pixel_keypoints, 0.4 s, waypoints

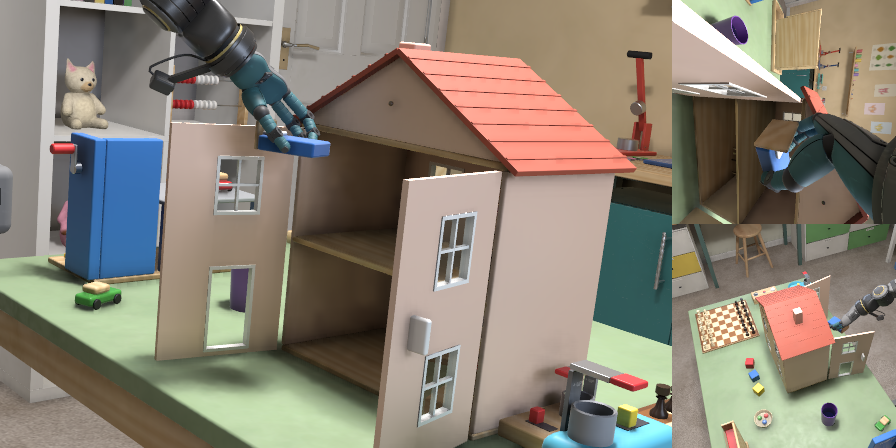R -49 -97 1189, 49 86 -13, 44 -12 89, 40, tips 13 12 104, 17 65 105, 3 66 105. Camera 1085, 10 -98 -19

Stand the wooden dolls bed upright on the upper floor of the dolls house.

R461379527505507540517498529t501514498i500491499m500495499
